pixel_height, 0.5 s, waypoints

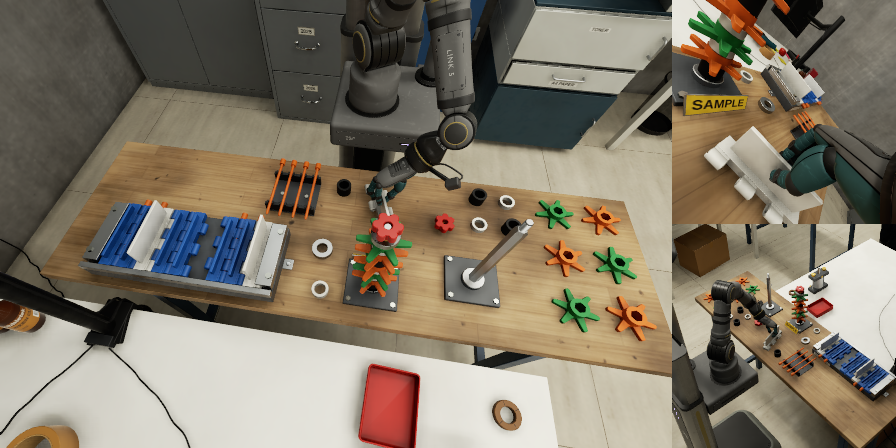R 108 602 419, -7 100 -1, -99 -7 -16, 1, tips 13 34 103, 18 47 106, 4 48 104. Base. Camera 652, 0 86 51, 100 0 0

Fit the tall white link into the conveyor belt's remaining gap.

R387176131500500500499t501515493i500493498m500494497 B500500500
